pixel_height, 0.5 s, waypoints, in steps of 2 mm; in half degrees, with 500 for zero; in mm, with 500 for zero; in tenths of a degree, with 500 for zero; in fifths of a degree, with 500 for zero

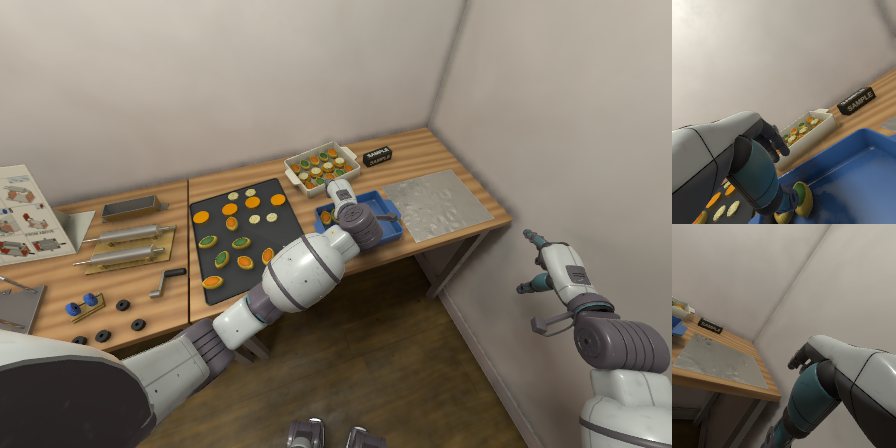R 480 583 317, 9 83 55, 14 -56 82, 86, tips 21 -14 152, 22 130 153, 9 54 93. L 3 636 554, -17 89 42, 33 45 -83, 54, tips 21 -20 153, 34 -95 154, 9 -95 155. Base. Head 9 53. Camera 1518, 0 80 60, 100 0 0

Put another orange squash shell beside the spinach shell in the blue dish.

R526260468500500500501t500500500i500500500m500500500 L310215451482517497499t500500500i500501500m500501500 B500500500
